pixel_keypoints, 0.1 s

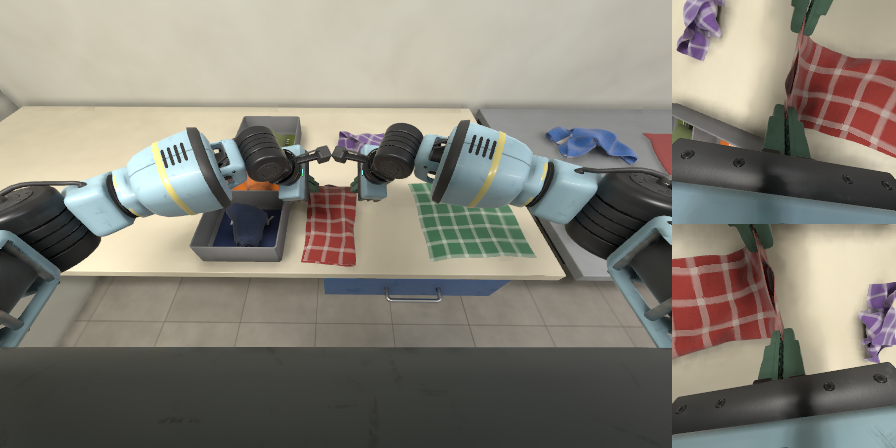R 49 -93 619, -28 15 95, 0 -99 15, 2. L -56 -93 613, 34 12 93, 1 99 -13, 2. Base. Head 0 54. Camera 1350, 0 -59 -81

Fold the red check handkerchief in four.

R537429552517454543517446541 L454429552478454543478446542 B500500500
